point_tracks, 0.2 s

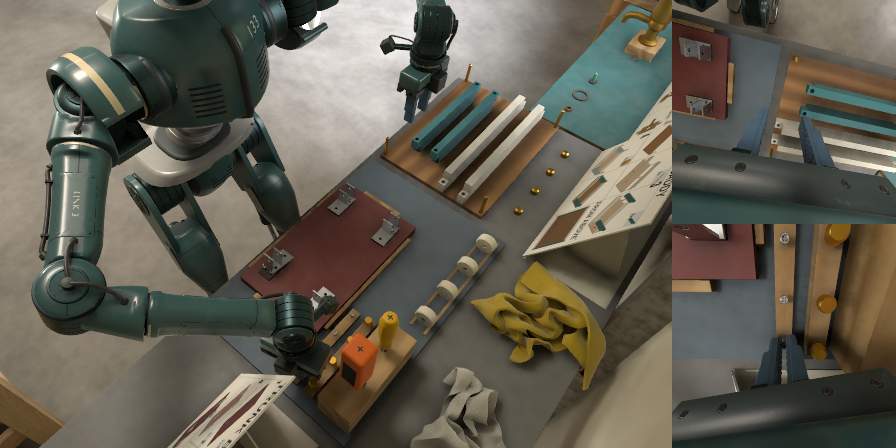R -68 263 947, -2 59 81, 89 38 -25, 8. L 172 -244 1129, -4 60 80, 65 -60 47, 40. Base. Camera 963, 2 -59 -81
0: (294.3, 342.2, 0.850)
1: (290.3, 365.6, 0.950)
2: (303.8, 372.6, 0.943)
10: (424.8, 62.6, 1.033)
11: (423.1, 102.8, 1.143)
12: (407.0, 116.5, 1.115)
base: (0.000, 0.000, 0.000)

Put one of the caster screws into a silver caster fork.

0: (296.0, 327.9, 0.832)
1: (293.7, 354.3, 0.932)
2: (303.6, 359.3, 0.927)
